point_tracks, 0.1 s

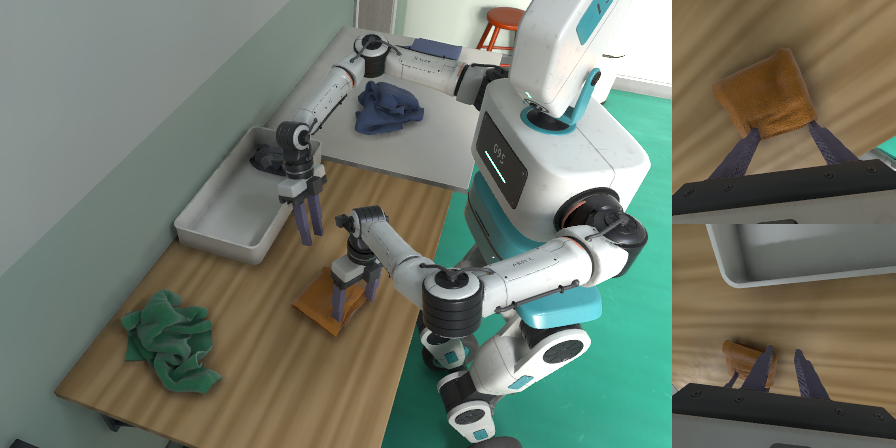R -57 28 1282, 14 86 49, 53 -48 70, 39. L 41 187 1205, -8 74 67, 76 -39 52, 89. Base. Camera 1788, 3 -71 -70
0: (303.1, 190.8, 1.224)
1: (304.6, 240.5, 1.261)
2: (318.3, 228.6, 1.302)
10: (358.7, 268.6, 1.125)
11: (370.1, 293.1, 1.234)
12: (334.9, 315.4, 1.177)
base: (0.000, 0.000, 0.000)

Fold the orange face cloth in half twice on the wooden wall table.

0: (303.1, 190.6, 1.223)
1: (304.6, 240.4, 1.261)
2: (318.3, 228.4, 1.302)
10: (359.4, 262.8, 1.110)
11: (370.8, 288.2, 1.219)
12: (335.2, 310.5, 1.162)
